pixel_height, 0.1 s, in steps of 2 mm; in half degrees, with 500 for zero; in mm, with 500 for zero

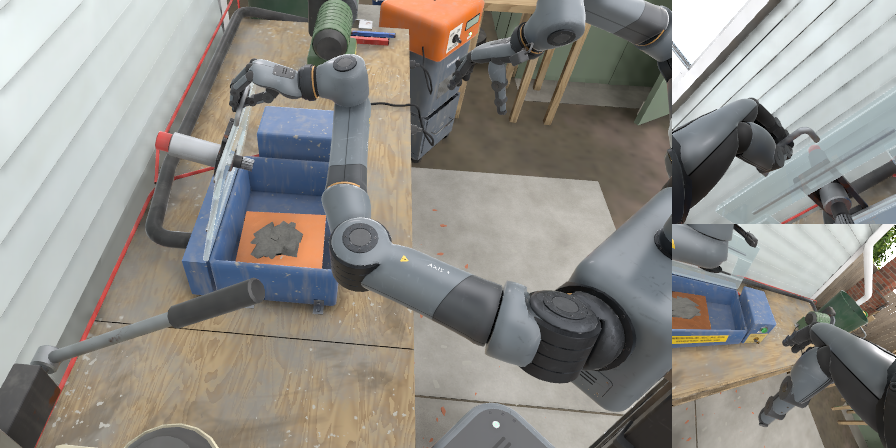R 300 593 896, 0 100 0, -64 0 77, 96, tips 17 -13 122, 29 106 123, 6 107 125, -18 107 121. L -171 598 869, -67 74 5, 74 67 -7, 0, tips 17 -41 121, 24 -51 124, 6 -48 123, -13 -51 121. Camera 1843, 2 74 67, 100 -2 0

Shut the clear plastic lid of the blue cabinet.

R479094625500500500500 L268108615501500507500t504477489i498519491m500506496r500505498
